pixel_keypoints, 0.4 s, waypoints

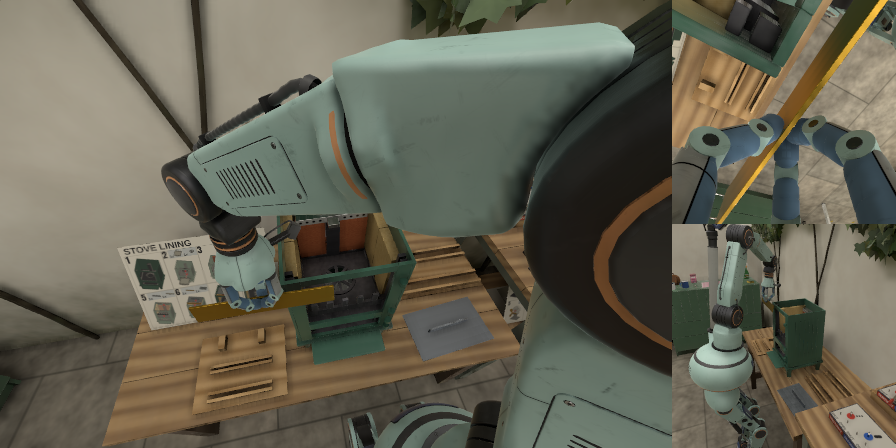R -135 135 466, 3 74 67, 18 66 -73, 0, tips 0 -8 147, 4 6 146, -6 6 146. Base. Head -10 49. Camera 875, 0 -65 -76

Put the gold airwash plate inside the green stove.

R473480443477539484481574438t500526483i473482475m527482476 B500500500 E499500
